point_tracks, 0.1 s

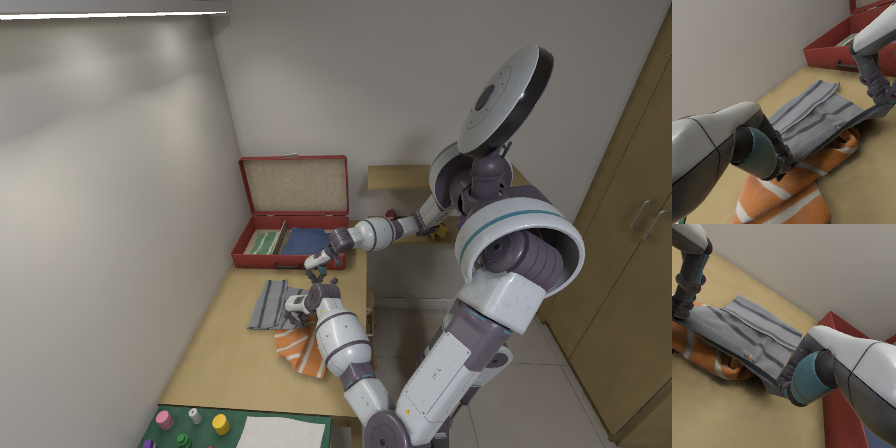R -86 254 1391, 3 83 56, -99 -6 15, 0, tips 20 49 153, 26 62 154, 6 59 153. L -136 369 1214, 2 77 64, 94 20 -27, 0, tips 18 -50 153, 30 -57 153, 5 -66 155. Base. Camera 1056, -6 -83 -56
0: (313.6, 259.8, 1.324)
1: (317.8, 280.5, 1.390)
2: (313.4, 280.2, 1.393)
3: (0.020, 0.049, 0.153)
4: (0.026, 0.062, 0.154)
5: (0.006, 0.059, 0.153)
10: (296.8, 299.5, 1.137)
11: (302.2, 319.0, 1.212)
12: (297.5, 317.6, 1.217)
13: (0.018, -0.050, 0.153)
14: (0.030, -0.057, 0.153)
15: (0.005, -0.066, 0.155)
base: (0.000, 0.000, 0.000)

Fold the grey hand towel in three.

0: (315.9, 261.9, 1.328)
1: (320.7, 282.6, 1.393)
2: (316.3, 282.2, 1.397)
3: (0.025, 0.076, 0.142)
4: (0.029, 0.043, 0.146)
5: (0.007, 0.052, 0.149)
10: (299.0, 299.4, 1.142)
11: (304.0, 319.4, 1.215)
12: (299.3, 317.8, 1.221)
13: (0.025, -0.079, 0.142)
14: (0.028, -0.043, 0.146)
15: (0.006, -0.056, 0.150)
